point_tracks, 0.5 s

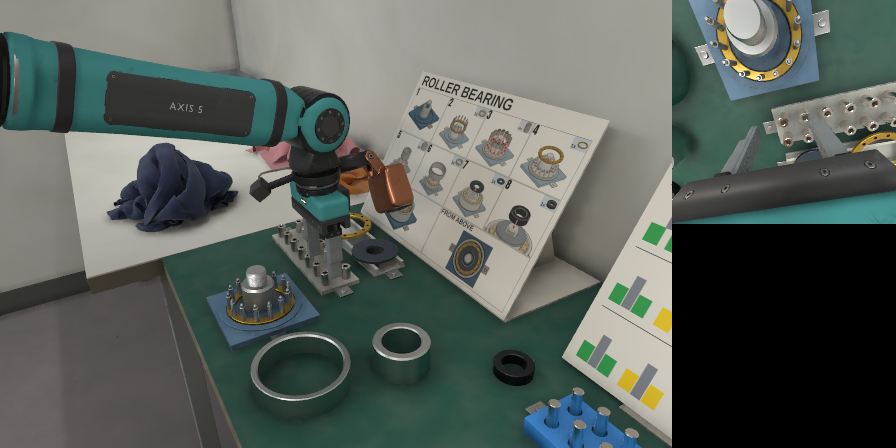R -19 55 849, 7 89 45, -45 -38 81, 66. Camera 486, -6 -89 -45
0: (316.7, 187.7, 0.795)
1: (335.3, 270.3, 0.814)
2: (311.6, 246.5, 0.884)

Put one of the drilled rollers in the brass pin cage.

0: (317.1, 188.2, 0.796)
1: (329.0, 264.2, 0.833)
2: (317.5, 252.6, 0.867)
